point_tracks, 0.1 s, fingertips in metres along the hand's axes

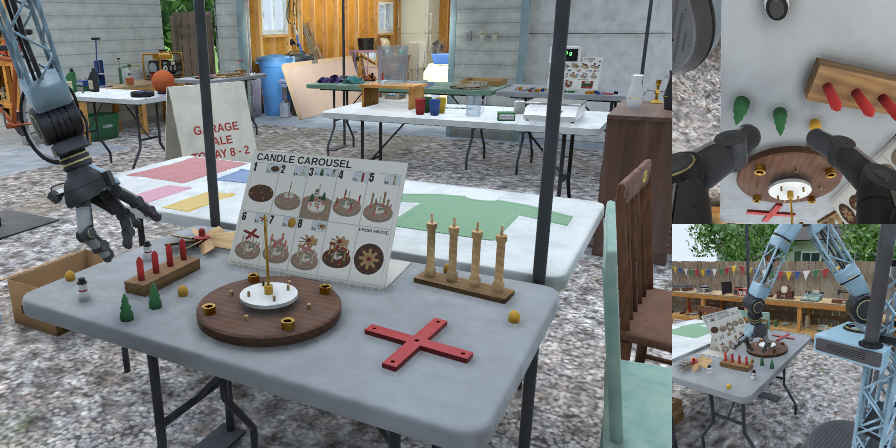R -466 44 1348, 35 91 24, 29 -35 89, 45, tips 0 -35 176, 30 124 157, 0 33 178, -30 124 157. Base. Camera 578, -1 -95 -30
0: (90.3, 191.7, 1.319)
1: (105.7, 249.5, 1.319)
2: (124.0, 238.1, 1.376)
3 thumb: (0.000, -0.035, 0.176)
4 index: (0.030, 0.124, 0.157)
5 middle: (0.000, 0.033, 0.178)
6 ring: (-0.030, 0.124, 0.157)
base: (0.000, 0.000, 0.000)

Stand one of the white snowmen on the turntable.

0: (69.5, 196.9, 1.328)
1: (83.0, 254.9, 1.330)
2: (101.7, 243.2, 1.389)
